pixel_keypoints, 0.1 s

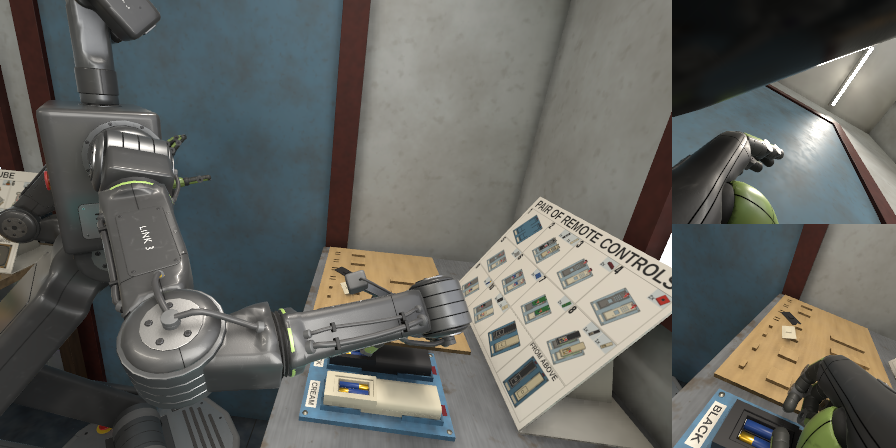R 48 203 606, -39 80 46, 11 -46 88, 7, tips 18 31 107, 18 63 108, 6 43 73, -10 41 64, -22 40 57. L -379 -174 921, 86 -50 13, 43 83 36, 96, tips 15 12 123, 21 -106 124, 4 -106 125, -13 -107 122, -28 -104 102. Base. Camera 435, 8 -94 -33

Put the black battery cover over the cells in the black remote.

R558599501526677504527664497t500500500i500500500m500500501r500499502l501499502 L317434500t500500500i500500500m500500500r500500500
